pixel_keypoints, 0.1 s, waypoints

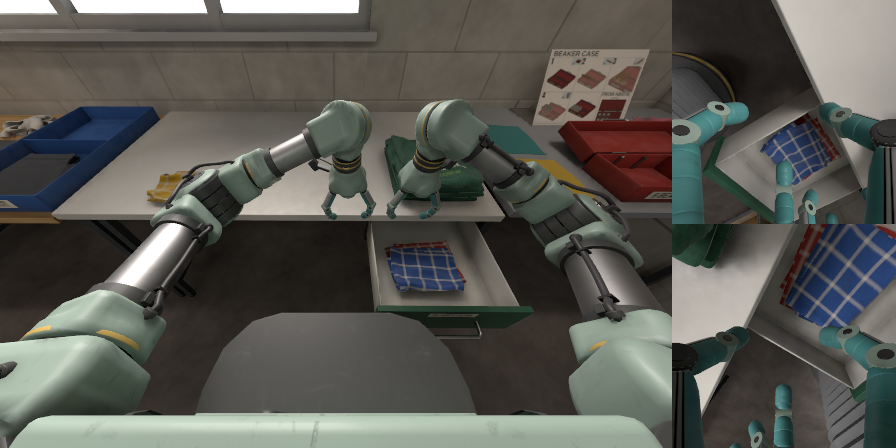R 188 -44 595, -1 55 83, 0 83 -55, 73, tips 0 -45 147, 39 22 147, -39 22 147. L 34 -44 595, 7 55 83, 0 -84 55, 74, tips 0 45 147, 39 -23 146, -39 -22 146. Base. Head 0 49. Camera 1341, 0 -66 -75

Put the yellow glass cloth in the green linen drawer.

R554412538541444532546486522t500500500i500500500m500500500 L482415534489443531488487526t500500500i500500500m500500500 B500499500 E503499
